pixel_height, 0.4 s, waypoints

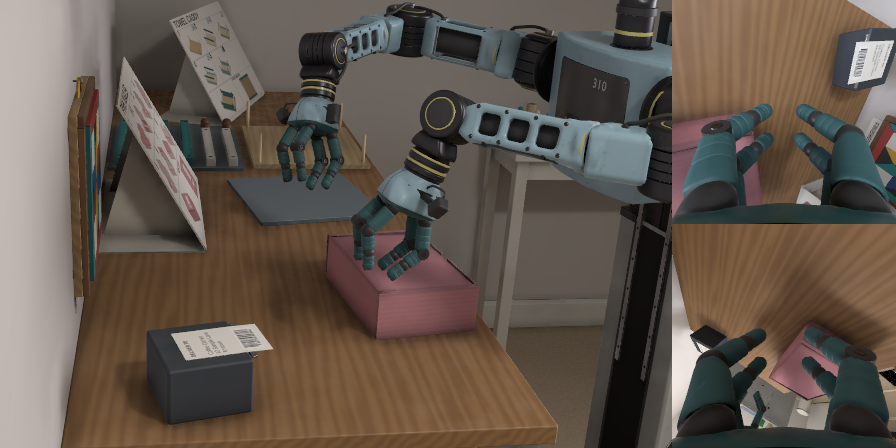R -22 500 1611, -8 89 -46, 69 38 62, 39, tips 18 -26 131, 19 29 131, -19 29 131, -19 -29 131. L 87 515 1289, -39 91 -13, -86 -41 -29, 24, tips 18 20 131, 19 -20 131, -19 -20 131, -19 20 131. Base. Camera 661, 2 34 94, 100 -6 0

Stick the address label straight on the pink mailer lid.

R334179155523425517483t500509498i500485496m500486497r500515496 L316285135487493534501t500500500i500499500m500500500r500500500 B500500500
